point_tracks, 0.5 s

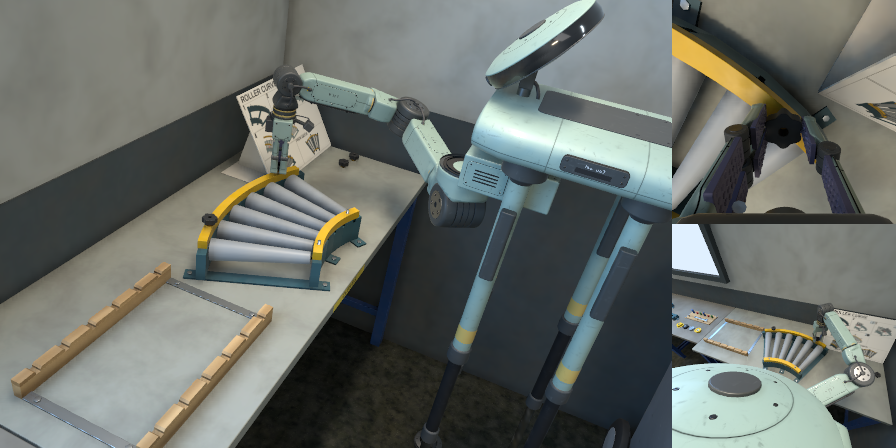R -163 -172 1682, -14 84 53, -3 -53 84, 33. Base. Camera 1668, 14 -84 -53
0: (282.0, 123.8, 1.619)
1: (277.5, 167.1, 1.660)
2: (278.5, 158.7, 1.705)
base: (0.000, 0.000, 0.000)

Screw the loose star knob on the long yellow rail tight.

0: (282.2, 124.2, 1.620)
1: (272.6, 165.1, 1.668)
2: (283.7, 161.3, 1.697)
